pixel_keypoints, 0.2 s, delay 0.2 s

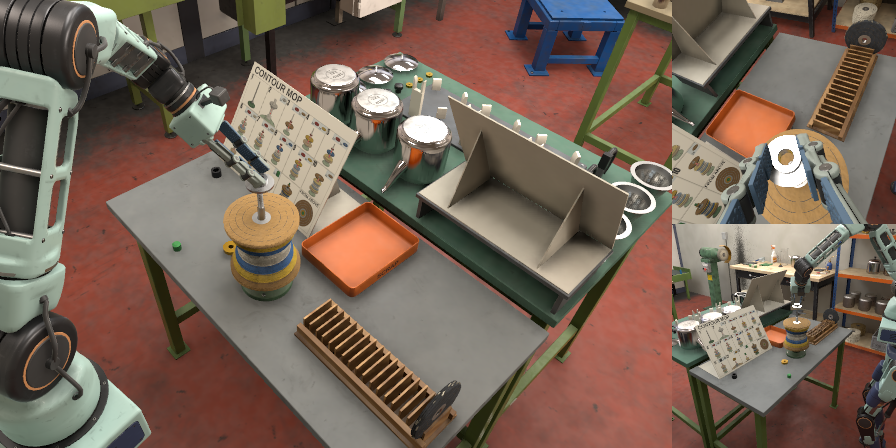R -156 -104 1082, 61 61 51, -11 71 -70, 31. Base. Camera 1046, 4 -70 -71

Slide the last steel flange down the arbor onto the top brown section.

R377375519421426515418447522 B500500500
